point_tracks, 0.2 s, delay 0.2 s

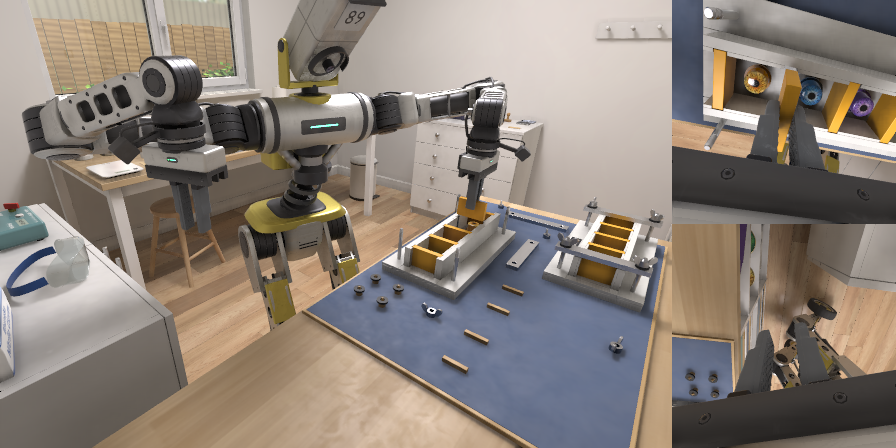R -220 -3 592, -1 91 42, -93 -16 32, 22. L 326 -50 902, -1 90 43, -66 32 -68, 11. Base. Camera 452, 1 -91 -42
0: (181.8, 145.5, 0.541)
1: (205.5, 223.5, 0.586)
2: (183.9, 219.3, 0.599)
10: (480.3, 152.5, 0.851)
11: (468.9, 203.7, 0.892)
12: (474.1, 200.1, 0.913)
base: (0.000, 0.000, 0.000)

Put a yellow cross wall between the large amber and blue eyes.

0: (181.8, 145.5, 0.541)
1: (205.5, 223.6, 0.586)
2: (183.9, 219.4, 0.599)
10: (480.2, 154.3, 0.852)
11: (469.7, 204.7, 0.897)
12: (473.1, 202.3, 0.911)
